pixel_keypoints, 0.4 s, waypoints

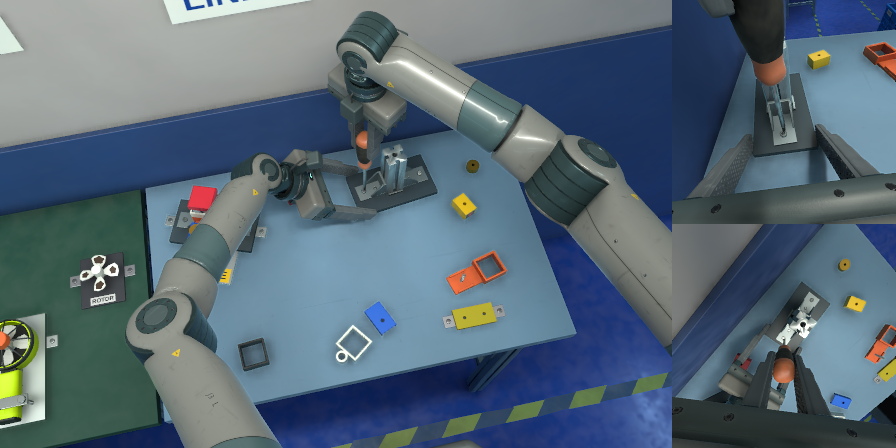R 52 -140 1103, 3 44 90, 72 62 -32, 27. L 48 -64 1254, 72 7 69, 32 85 -42, 94. Base. Camera 1123, -3 -43 -90

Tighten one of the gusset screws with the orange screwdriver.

R528322499518387491537379507 L479442499531485500513418498 B500500500
